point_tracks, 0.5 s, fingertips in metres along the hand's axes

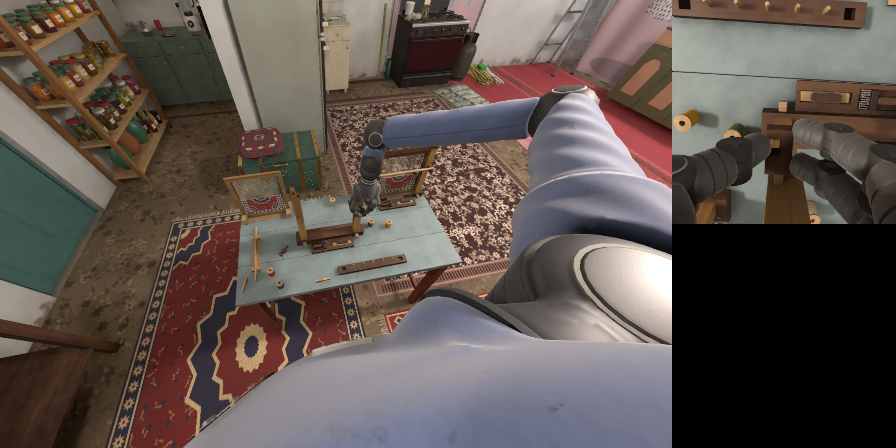R 115 -56 976, -2 58 81, -98 14 -13, 15, tips 0 -22 176, 15 16 177, -15 15 178. Base. Head -23 53. Camera 996, 0 -59 -81
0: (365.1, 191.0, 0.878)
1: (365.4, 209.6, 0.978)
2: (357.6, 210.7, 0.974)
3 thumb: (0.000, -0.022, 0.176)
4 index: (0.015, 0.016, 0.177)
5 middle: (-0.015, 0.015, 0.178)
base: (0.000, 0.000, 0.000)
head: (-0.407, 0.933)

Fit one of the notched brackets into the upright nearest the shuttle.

0: (365.0, 191.2, 0.878)
1: (367.1, 209.5, 0.979)
2: (355.6, 211.1, 0.973)
3 thumb: (0.000, -0.031, 0.176)
4 index: (0.015, 0.026, 0.177)
5 middle: (-0.015, 0.027, 0.178)
head: (-0.405, 0.933)
